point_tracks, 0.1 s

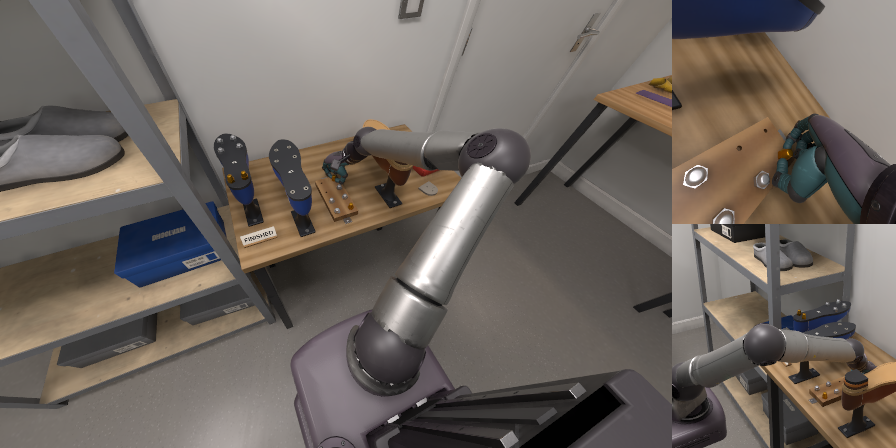R -5 -157 890, 0 60 80, -73 -55 42, 5, tips 18 32 106, 18 60 107, 6 43 69, -10 40 61, -21 40 55. Base. Camera 627, 0 -61 -79
0: (333.3, 151.5, 0.795)
1: (336.0, 181.1, 0.885)
2: (331.0, 177.8, 0.895)
3: (0.018, 0.032, 0.106)
4: (0.018, 0.060, 0.107)
5: (0.006, 0.043, 0.069)
6: (-0.010, 0.040, 0.061)
7: (-0.021, 0.040, 0.055)
base: (0.000, 0.000, 0.000)

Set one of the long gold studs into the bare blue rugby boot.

0: (333.3, 148.3, 0.785)
1: (335.5, 178.2, 0.876)
2: (331.5, 175.6, 0.885)
3: (0.019, 0.039, 0.103)
4: (0.020, 0.053, 0.105)
5: (0.006, 0.043, 0.067)
6: (-0.010, 0.040, 0.059)
7: (-0.021, 0.040, 0.054)
